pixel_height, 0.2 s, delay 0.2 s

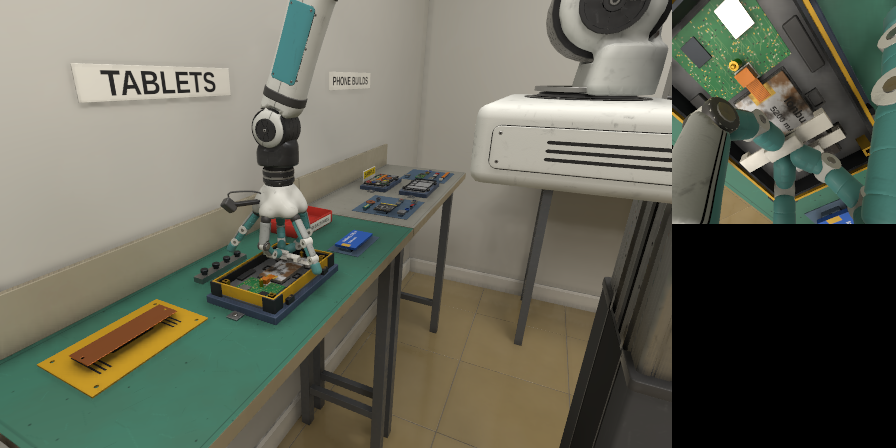R -108 337 730, 0 100 0, 46 0 89, 11, tips 0 -13 133, 103 -33 138, 8 11 133, -7 11 133, -100 -32 140. Base. Camera 401, 0 35 94, 100 -1 0

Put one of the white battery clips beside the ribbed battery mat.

R283250067500500500489t500508494i497501502m496492494r504492494l503501502 B500500500
